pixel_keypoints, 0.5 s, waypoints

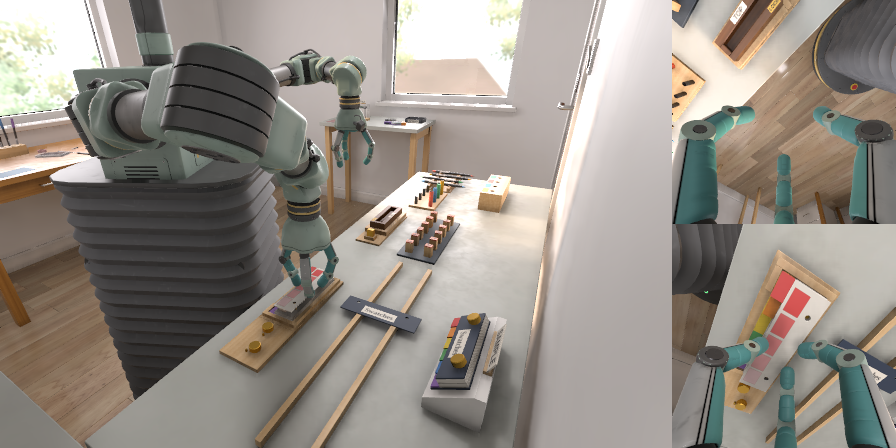R -53 119 714, 2 90 43, 86 20 -47, 36, tips 0 -29 147, 19 16 144, -19 16 144. L 45 -194 1086, 3 90 43, -69 33 -64, 75, tips 0 46 146, 39 -23 146, -39 -23 146. Base. Camera 460, -3 -90 -43

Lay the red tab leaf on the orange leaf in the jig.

R470515509464590503481599513t500510497i496493498m503493498 L513342500504408503523399498t500500500i501500500m499500500 B500500500
